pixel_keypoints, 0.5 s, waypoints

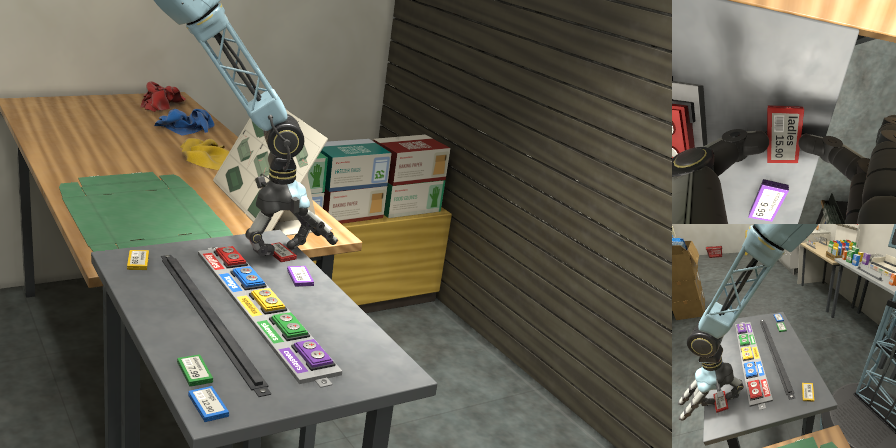R -128 60 1950, -5 90 42, 83 -19 52, 34, tips 0 -30 158, 30 122 160, 0 28 160, -30 124 157. Camera 846, 10 -91 -39

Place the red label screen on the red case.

R442452492434527494448522490t500501499i500496504m500496498r500490508
